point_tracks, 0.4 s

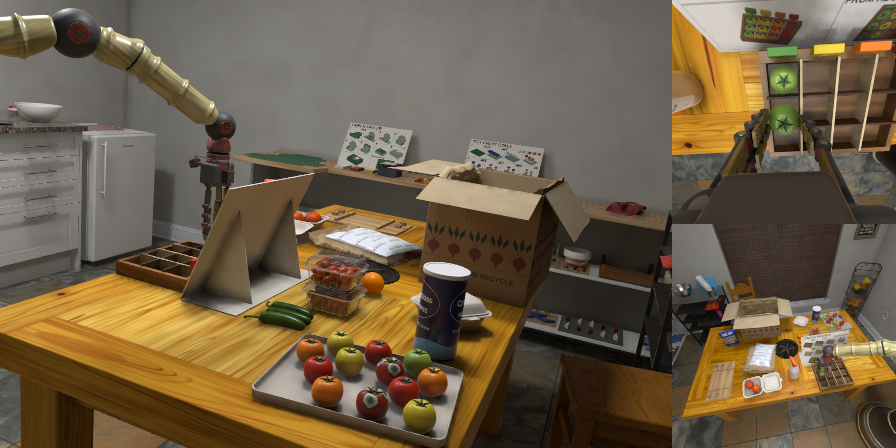R -342 6 1686, -11 97 22, -42 15 -89, 48. Base. Camera 1302, 11 -97 -22
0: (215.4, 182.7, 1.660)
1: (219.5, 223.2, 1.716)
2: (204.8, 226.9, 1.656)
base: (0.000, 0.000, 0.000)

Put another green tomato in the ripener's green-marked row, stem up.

0: (214.9, 184.0, 1.660)
1: (218.7, 224.6, 1.714)
2: (205.0, 228.2, 1.658)
